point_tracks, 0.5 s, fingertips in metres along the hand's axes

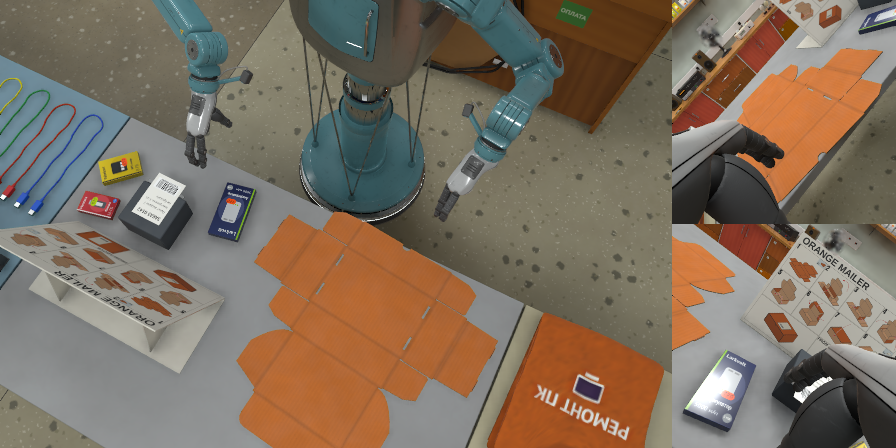R -278 -185 1361, 13 44 89, -47 81 -33, 96, tips 15 -12 123, 21 106 124, 4 106 125. L 262 -64 1310, 1 38 92, 62 -73 30, 96, tips 15 12 123, 21 -106 124, 4 -106 125. Base. Camera 2170, -1 -38 -92
0: (195.8, 110.2, 1.254)
1: (227.1, 122.9, 1.380)
2: (199.6, 161.9, 1.342)
3 thumb: (0.015, -0.012, 0.123)
4 index: (0.021, 0.106, 0.124)
5 middle: (0.004, 0.106, 0.125)
10: (464.4, 168.5, 1.199)
11: (468.5, 175.5, 1.327)
12: (439.1, 213.0, 1.293)
13 thumb: (0.015, 0.012, 0.123)
14 index: (0.021, -0.106, 0.124)
15 middle: (0.004, -0.106, 0.125)
base: (0.000, 0.000, 0.000)

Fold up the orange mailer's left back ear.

0: (195.8, 110.6, 1.254)
1: (227.1, 123.3, 1.380)
2: (199.7, 162.2, 1.341)
10: (464.2, 169.0, 1.199)
11: (468.4, 175.9, 1.327)
12: (439.0, 213.5, 1.293)
base: (0.045, 0.147, 0.036)
